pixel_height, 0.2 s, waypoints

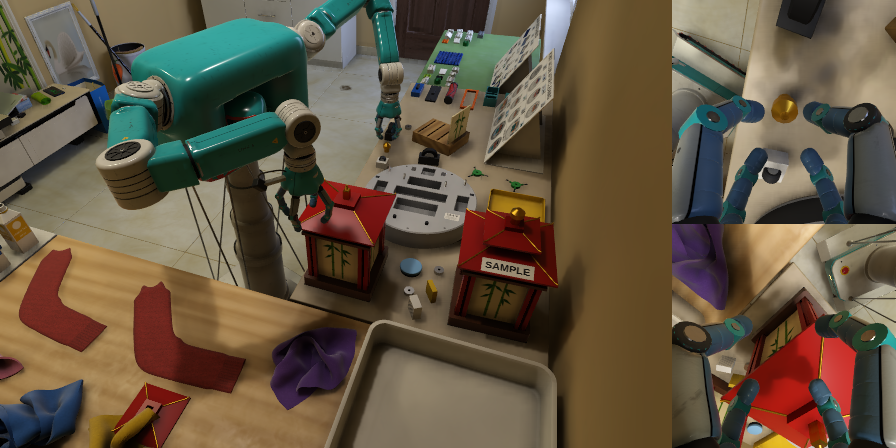R -79 605 716, 0 100 -1, 33 1 94, 68, tips 0 -41 123, 40 0 123, 0 40 123, -40 0 123. L 161 798 1375, 0 100 0, 75 0 66, 45, tips 0 29 123, 29 0 123, 0 -29 123, -29 0 123. Base. Camera 872, -2 66 75, 100 2 0

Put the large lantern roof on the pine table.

R323192291500501500501t500500500i500500500m500500500r500500500 L387132074500500500499t500500500i500500500m500500500r499500500 B500500500
